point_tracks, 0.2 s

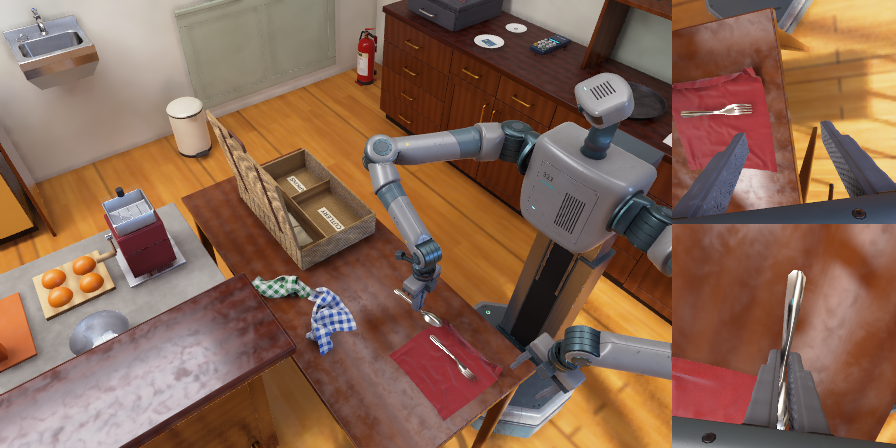R 264 265 1604, 1 69 72, 72 -51 48, 9. L 494 399 1267, -12 54 83, 56 73 -39, 80. Base. Camera 1403, -1 -70 -71
0: (420.3, 282.0, 1.518)
1: (413.3, 307.1, 1.597)
2: (419.0, 301.9, 1.611)
10: (550.0, 364.2, 1.167)
11: (541.5, 395.3, 1.248)
12: (513.8, 362.0, 1.287)
base: (0.000, 0.000, 0.000)

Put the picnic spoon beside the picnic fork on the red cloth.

0: (429.1, 290.7, 1.493)
1: (421.8, 315.4, 1.573)
2: (427.2, 310.7, 1.585)
10: (550.0, 364.1, 1.168)
11: (541.5, 395.2, 1.248)
12: (513.7, 361.9, 1.287)
